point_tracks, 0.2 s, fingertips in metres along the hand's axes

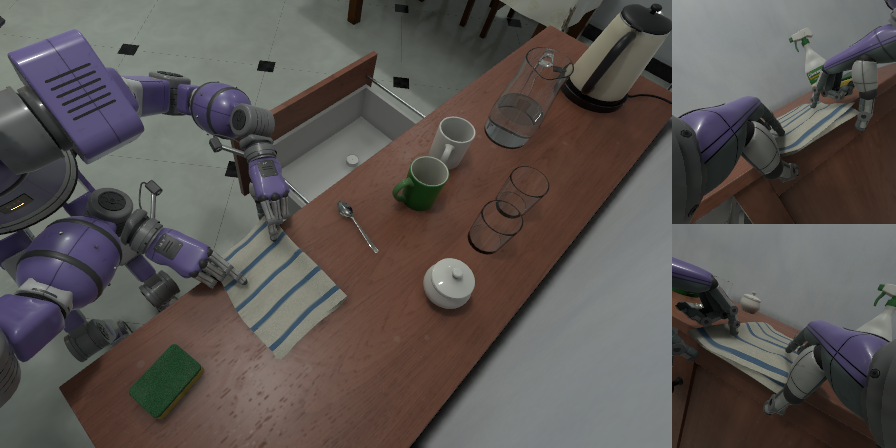R -211 90 753, 47 50 73, 75 21 -63, 59, tips 15 -4 124, 15 98 126, 6 43 74, -10 40 66. L -138 9 806, 1 91 41, -43 -36 83, 34, tips 14 -13 124, 15 -80 125, 7 -44 74, -10 -40 66. Camera 1545, 8 -52 -85
0: (176.0, 241.1, 0.665)
1: (212.6, 264.7, 0.778)
2: (236.4, 276.7, 0.728)
3 thumb: (0.015, -0.004, 0.124)
4 index: (0.015, 0.098, 0.126)
5 middle: (0.006, 0.043, 0.074)
6 ring: (-0.010, 0.040, 0.066)
10: (261.9, 170.5, 0.757)
11: (263.4, 222.6, 0.828)
12: (271.1, 232.5, 0.784)
13 thumb: (0.014, -0.013, 0.124)
14 index: (0.015, -0.080, 0.125)
15 middle: (0.007, -0.044, 0.074)
16 ring: (-0.010, -0.040, 0.066)

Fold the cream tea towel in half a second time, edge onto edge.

0: (179.4, 243.7, 0.663)
1: (215.6, 266.9, 0.776)
2: (239.7, 279.1, 0.726)
3 thumb: (0.015, -0.003, 0.124)
5 middle: (0.006, 0.044, 0.074)
6 ring: (-0.010, 0.040, 0.065)
10: (264.7, 174.1, 0.752)
11: (266.1, 226.3, 0.823)
12: (274.0, 236.5, 0.779)
15 middle: (0.007, -0.044, 0.073)
